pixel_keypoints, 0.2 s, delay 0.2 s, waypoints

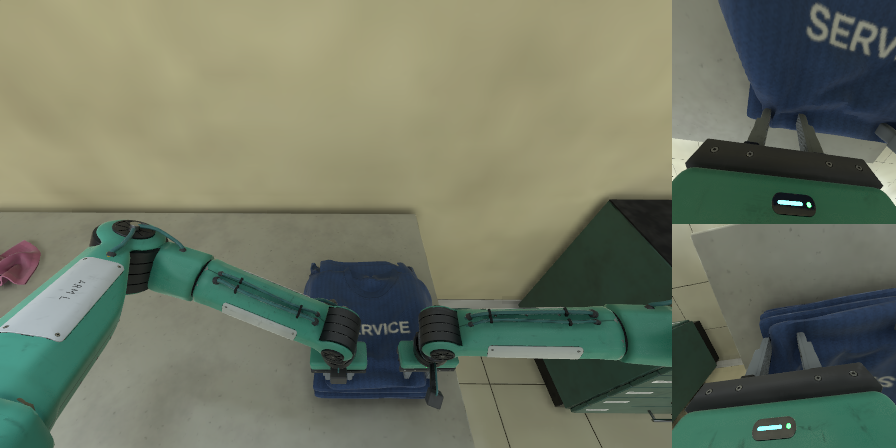R 185 337 680, 0 70 72, -100 1 0, 38. L 6 338 675, 1 70 71, 100 0 -1, 38. Base. Head 0 46. Camera 1614, 0 -70 -72

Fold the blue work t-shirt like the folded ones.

R591689504 L501692507 B500500500
